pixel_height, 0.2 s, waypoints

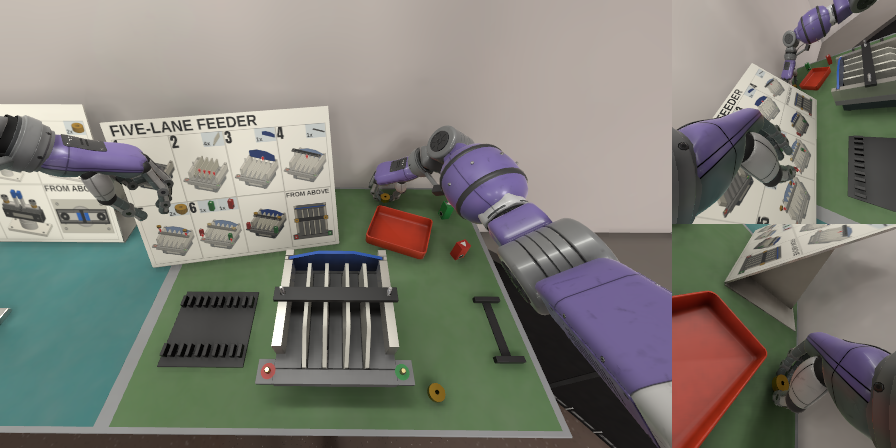R 136 486 509, 6 97 24, -96 -1 26, 17, tips 15 31 124, 23 65 125, 6 61 125, -10 41 59. L -306 306 291, 0 100 0, -77 0 -64, 16, tips 15 -32 124, 24 -62 125, 6 -62 125, -10 -41 65. Base. Head 0 50. Camera 503, 0 76 64, 100 0 0

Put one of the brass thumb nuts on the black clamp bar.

R386191036500503499485t501516495i499492497m500494497r500501498 L149208197500500500501t500500500i500500500m500500500r500500500 B500500500
